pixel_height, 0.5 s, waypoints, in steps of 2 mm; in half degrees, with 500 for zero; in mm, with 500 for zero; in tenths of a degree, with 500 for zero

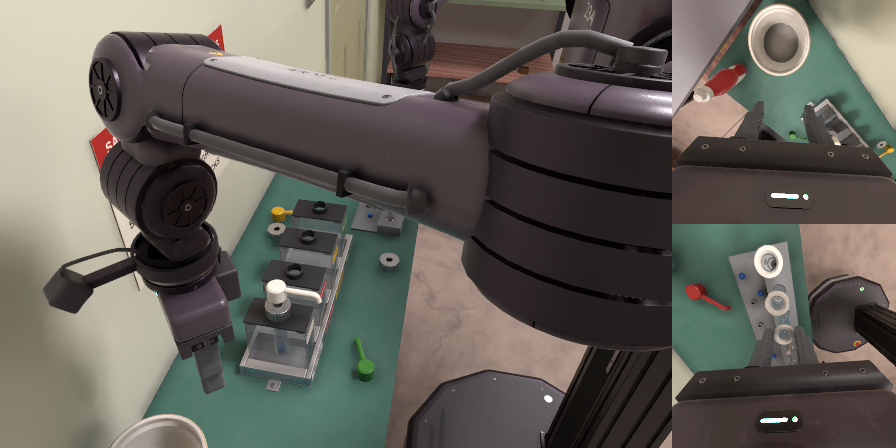R 141 577 961, 0 100 -1, 94 0 -33, 27. L -132 439 329, 0 100 0, -48 0 88, 51. Base. Camera 1434, 0 63 77, 100 0 0

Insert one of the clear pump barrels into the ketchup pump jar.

R403143432500500500473 L202355497 B500500500
